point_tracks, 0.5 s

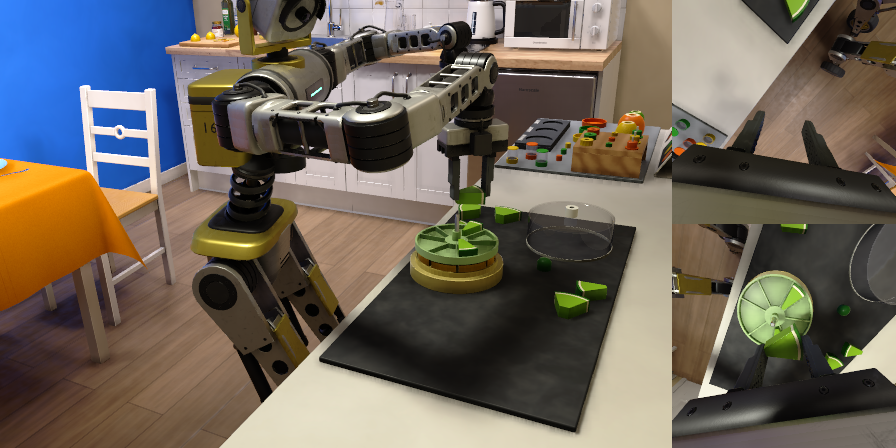R 237 -59 1167, 4 92 38, 98 -12 19, 48. L 285 -245 1612, 4 92 39, -100 2 5, 53. Base. Camera 1411, -5 -92 -39
0: (472.0, 123.2, 1.121)
1: (451.1, 191.8, 1.161)
2: (487.0, 187.6, 1.173)
10: (452.9, 73.2, 1.565)
11: (436.6, 123.2, 1.614)
12: (466.6, 122.3, 1.610)
base: (0.000, 0.000, 0.000)

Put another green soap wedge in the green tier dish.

0: (483.5, 151.4, 1.168)
1: (466.1, 216.2, 1.209)
2: (495.4, 212.1, 1.220)
10: (452.9, 73.3, 1.565)
11: (436.6, 123.3, 1.614)
12: (466.5, 122.4, 1.610)
